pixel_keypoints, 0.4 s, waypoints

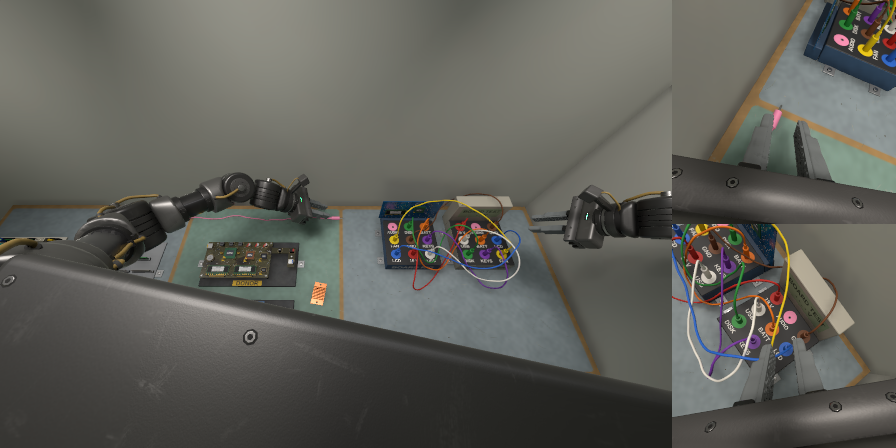R 515 -1 631, -37 5 93, 39 -90 20, 21. L -39 -42 811, 75 18 64, 22 84 -49, 24. Base. Head 12 60. Camera 760, 0 -50 -87

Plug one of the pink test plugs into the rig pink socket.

R752477461688502467684479451 L458475534489495532486479531 B500500500
